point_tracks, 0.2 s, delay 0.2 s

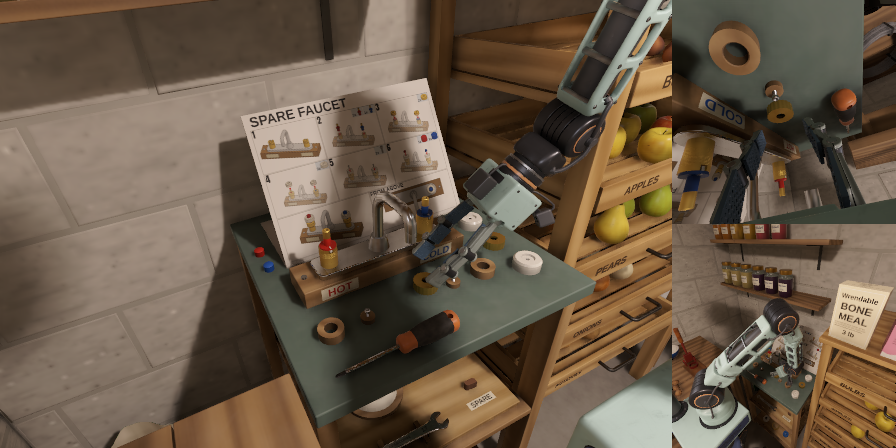R 162 62 655, -59 71 37, 13 54 -83, 62. Base. Camera 474, -8 -84 -54
0: (483.6, 208.0, 0.610)
1: (423.3, 245.7, 0.689)
2: (439.8, 275.9, 0.621)
base: (0.000, 0.000, 0.000)

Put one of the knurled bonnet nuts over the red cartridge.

0: (483.4, 211.1, 0.613)
1: (423.4, 248.1, 0.692)
2: (438.8, 278.2, 0.623)
